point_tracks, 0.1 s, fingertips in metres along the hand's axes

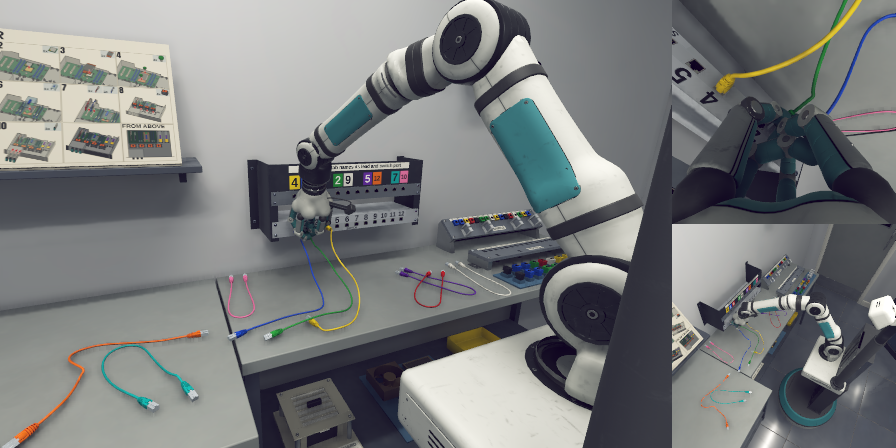R -68 28 956, -9 76 64, -95 13 -29, 7, tips 0 -2 138, -14 5 115, 7 11 140, -6 19 141, 20 7 90. Base. Camera 1308, 2 -96 -27
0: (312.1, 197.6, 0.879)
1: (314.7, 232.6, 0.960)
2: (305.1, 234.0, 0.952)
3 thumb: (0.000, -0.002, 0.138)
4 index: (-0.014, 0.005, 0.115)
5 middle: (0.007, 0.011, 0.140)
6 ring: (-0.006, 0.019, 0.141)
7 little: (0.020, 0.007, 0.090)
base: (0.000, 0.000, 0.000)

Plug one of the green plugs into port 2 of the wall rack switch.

0: (314.5, 196.2, 0.883)
1: (314.6, 232.5, 0.959)
2: (307.7, 233.7, 0.952)
3 thumb: (0.000, 0.011, 0.125)
4 index: (-0.018, 0.006, 0.107)
5 middle: (0.002, 0.001, 0.133)
6 ring: (-0.006, 0.012, 0.138)
7 little: (0.020, 0.007, 0.094)
